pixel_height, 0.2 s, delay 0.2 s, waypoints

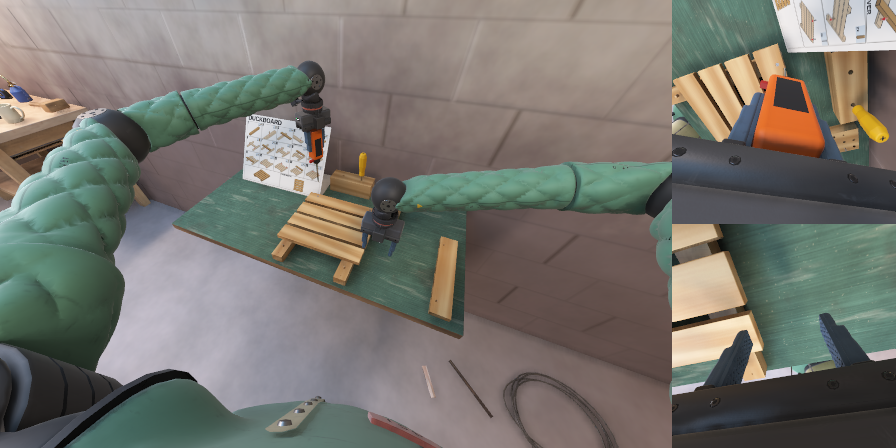R 129 555 435, 0 100 0, 92 0 -39, 73. L -74 385 764, 1 100 0, 80 -1 60, 42. Base. Head 11 45. Camera 648, 0 72 70, 100 0 0

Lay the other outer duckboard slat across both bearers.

R414250103500500499500 L315145264500500500490 B500500500 E500500
